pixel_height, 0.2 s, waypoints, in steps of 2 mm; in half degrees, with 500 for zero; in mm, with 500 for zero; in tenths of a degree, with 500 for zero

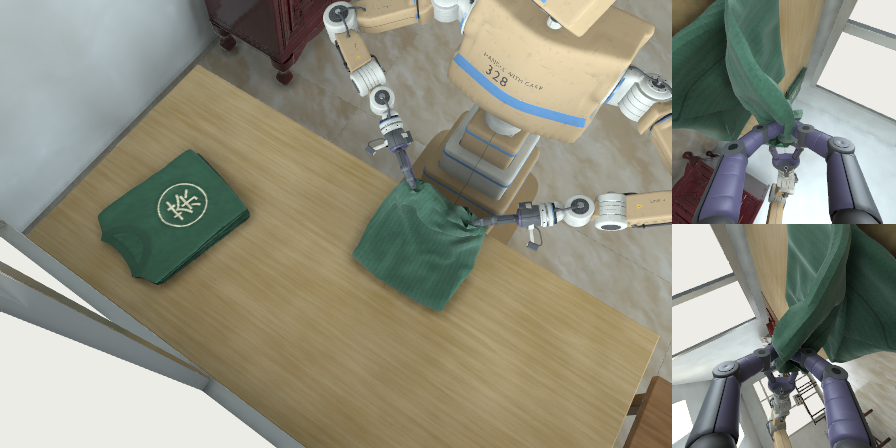R 209 1186 623, 34 31 -89, 29 86 41, 1, tips 0 -11 144, 0 7 144. L 368 1186 513, -95 31 0, -28 -86 -42, 1, tips 0 11 145, 0 -7 144. Base. Camera 2117, 1 92 39, 100 -1 0

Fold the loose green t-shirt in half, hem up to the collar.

R413183464498496498499t500520489i500473484 L476221465501504502499t500479489i500528483 B500500500
